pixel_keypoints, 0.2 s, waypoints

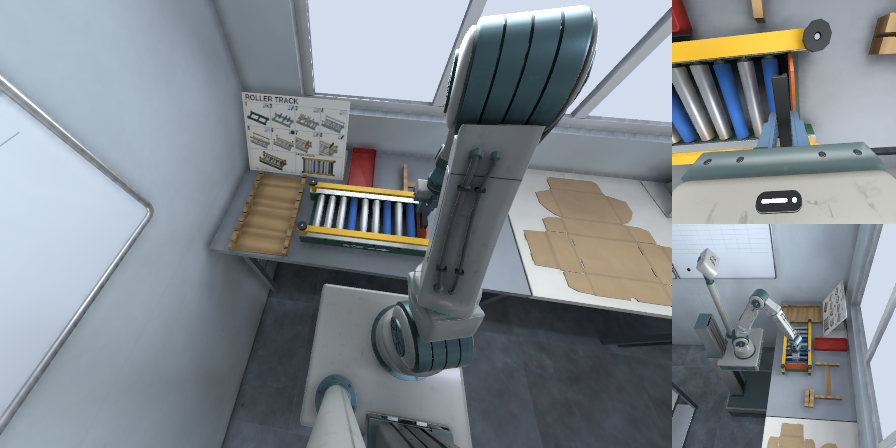R 288 -43 736, 0 52 85, 99 12 -7, 17. Base. Camera 732, 0 -52 -85

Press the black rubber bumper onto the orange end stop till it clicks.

R599444505582479504589480505 B500500500
